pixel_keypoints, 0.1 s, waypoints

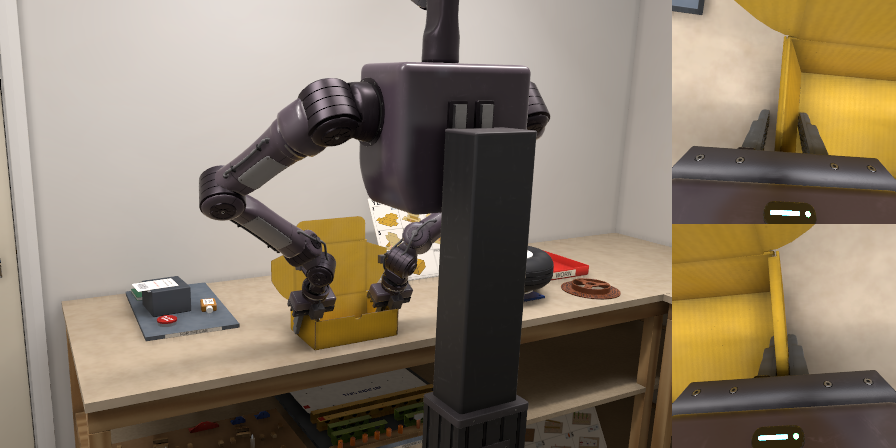R 125 261 1802, -21 78 59, 90 -9 43, 9. L -82 269 1701, -22 77 60, 90 -8 44, 36. Base. Camera 664, 1 -98 -22

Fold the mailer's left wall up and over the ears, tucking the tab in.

R556594499540641501547639499 L476605500476651499459655502
